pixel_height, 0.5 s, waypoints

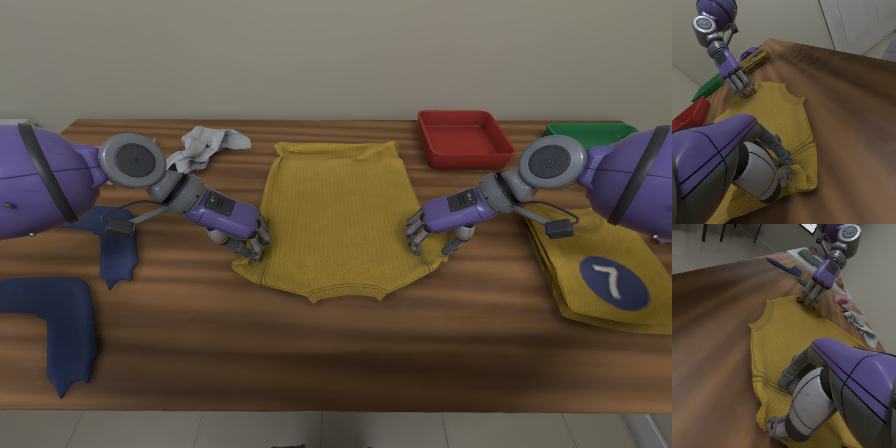R 183 418 270, 0 100 0, -100 0 8, 38, tips 15 20 124, 21 74 126, 4 73 125, -13 74 122. L -165 415 259, 0 100 0, -100 0 3, 0, tips 17 -49 119, 24 -58 125, 3 -57 123, -13 -55 122. Base. Head 0 52. Camera 435, 0 78 62, 100 0 0

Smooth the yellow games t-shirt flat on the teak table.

R431248017500501500501t500499500m500500500 L244252019t504472482i495526489m501512496r500503500 B500500500 E500500
